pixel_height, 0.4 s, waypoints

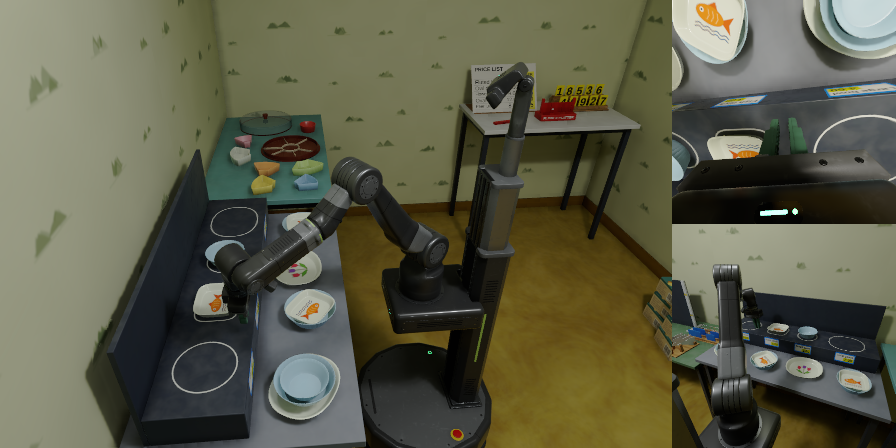R -264 903 944, -3 98 19, 1 19 -98, 13. Base. Camera 1055, -1 54 84, 100 1 0

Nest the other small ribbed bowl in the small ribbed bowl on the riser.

R284332123450512502500 B500500500
